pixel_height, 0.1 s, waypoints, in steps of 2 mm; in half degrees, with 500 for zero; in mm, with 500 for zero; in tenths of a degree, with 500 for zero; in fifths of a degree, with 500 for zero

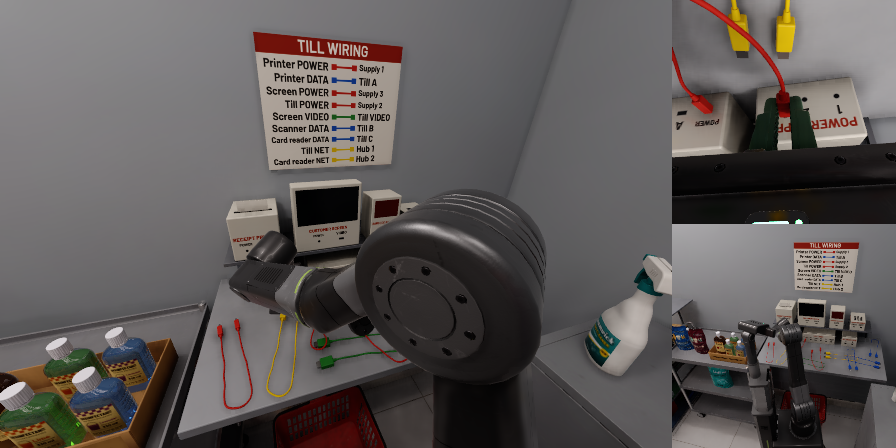R -150 433 509, -10 85 51, -98 1 -21, 11. Base. Head 60 24. Camera 1426, 0 41 91, 100 0 0

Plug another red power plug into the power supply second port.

R276296480500494500489 B500500500 E499500
